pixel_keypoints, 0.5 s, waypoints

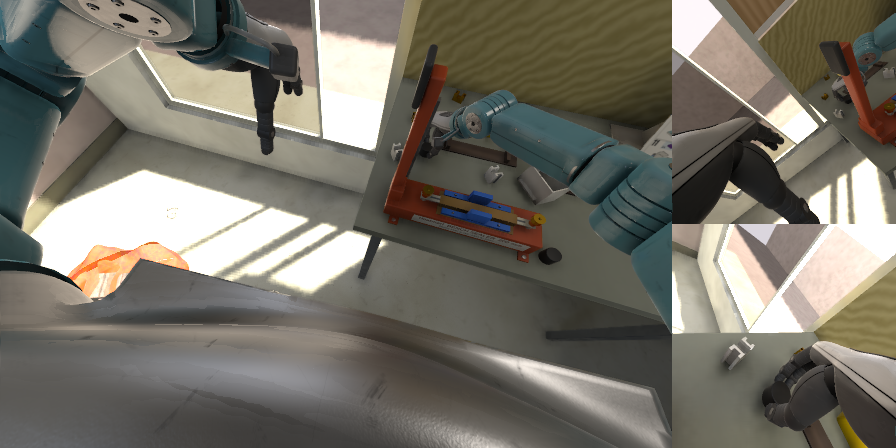R 250 -209 688, 0 43 90, -20 -88 42, 29, tips 15 24 124, 24 68 125, 6 67 125. L -77 -155 354, 0 43 90, -24 88 -42, 96, tips 15 12 123, 21 -106 124, 4 -106 125. Base. Camera 1360, 0 -43 -90

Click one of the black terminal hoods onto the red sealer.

R627316306606391342601375337t501508499i499498500m500497499 L421184500
